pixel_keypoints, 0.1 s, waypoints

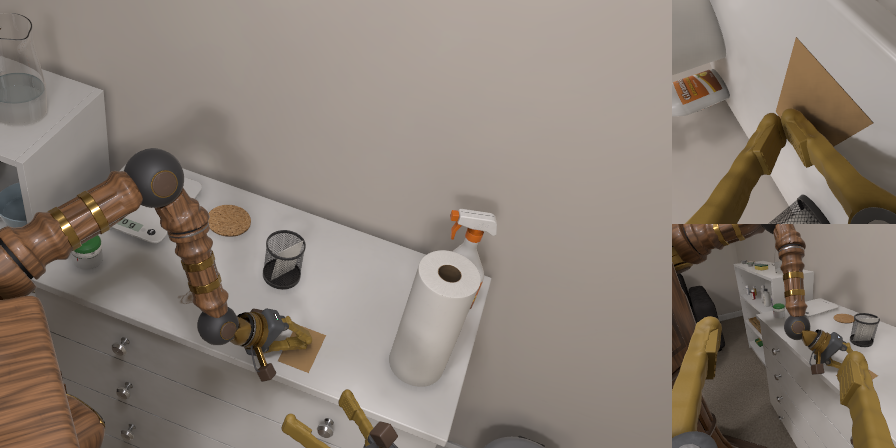R -23 271 1081, -65 -55 52, 69 -13 71, 100. L -66 227 1477, 68 23 69, -61 69 38, 0. Camera 1212, 15 -71 -69

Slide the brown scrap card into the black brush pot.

R540863500453800500511761500 L418667503461683503467674503
